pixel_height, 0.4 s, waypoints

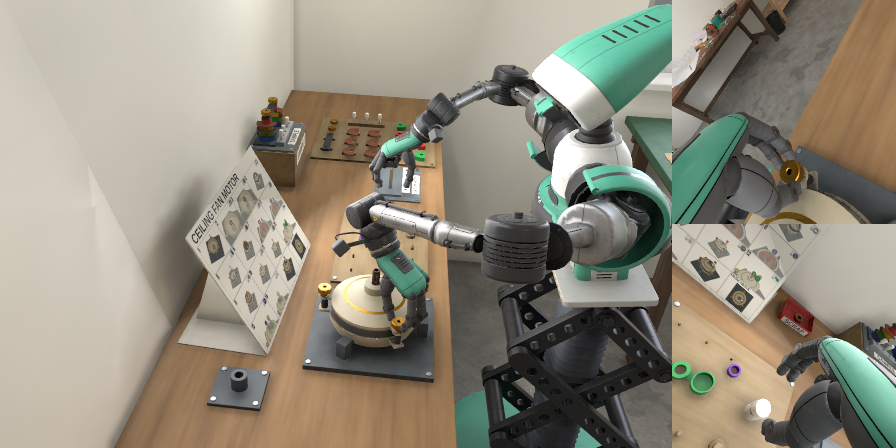R 168 775 1482, 0 100 -1, -100 0 10, 51, tips 15 14 124, 23 80 125, 6 80 125, -10 40 66, -22 39 60. L 148 821 999, 0 100 -1, -76 1 65, 19, tips 15 -29 124, 25 -63 126, 6 -62 125, -10 -42 56, -22 -42 51. Base. Camera 926, 2 52 85, 100 -3 0

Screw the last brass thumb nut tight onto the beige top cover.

R392181151500500500499t500501500i500500500m500499500r500500500l500500500 L398319105500455501504t500503500i500497500m500499500r500500500l500500500 B500500500
